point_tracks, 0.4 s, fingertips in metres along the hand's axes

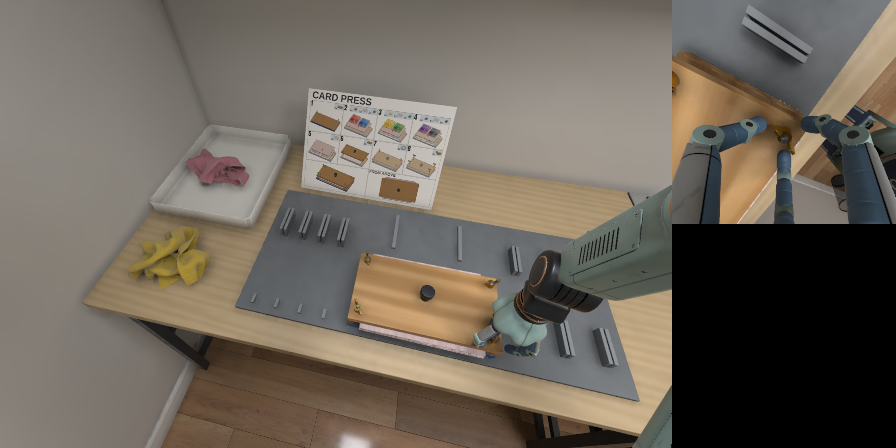R 335 237 653, 0 62 79, -24 76 -60, 45, tips 0 -31 146, 26 15 146, -26 15 146. Base. Camera 738, 0 -61 -79
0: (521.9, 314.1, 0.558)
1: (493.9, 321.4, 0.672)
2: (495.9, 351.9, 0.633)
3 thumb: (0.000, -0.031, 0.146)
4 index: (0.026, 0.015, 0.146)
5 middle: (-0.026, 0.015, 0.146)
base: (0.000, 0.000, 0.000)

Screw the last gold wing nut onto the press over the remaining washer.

0: (521.4, 314.5, 0.559)
1: (493.8, 325.8, 0.668)
2: (495.3, 347.6, 0.640)
3 thumb: (0.000, -0.027, 0.147)
4 index: (0.024, 0.014, 0.146)
5 middle: (-0.023, 0.014, 0.146)
